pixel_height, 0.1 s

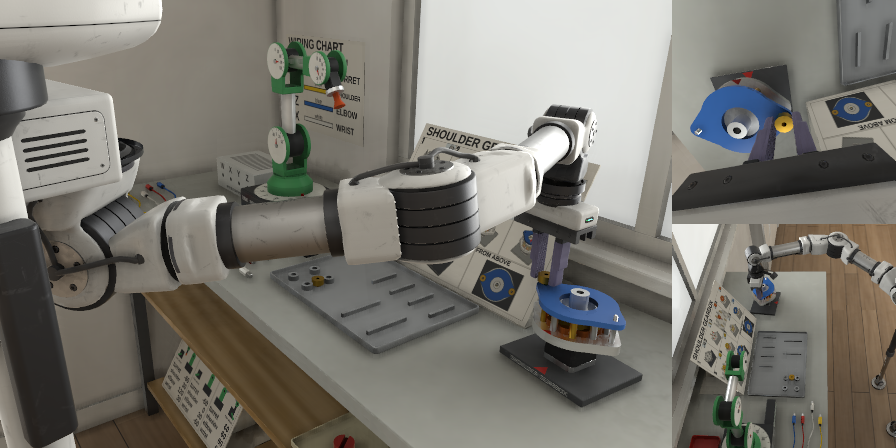R 324 406 850, 0 100 1, -55 -1 83, 24. Base. Camera 538, 0 36 93, 100 0 0

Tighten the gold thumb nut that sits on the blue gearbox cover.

R545272132500553501487 B500500500
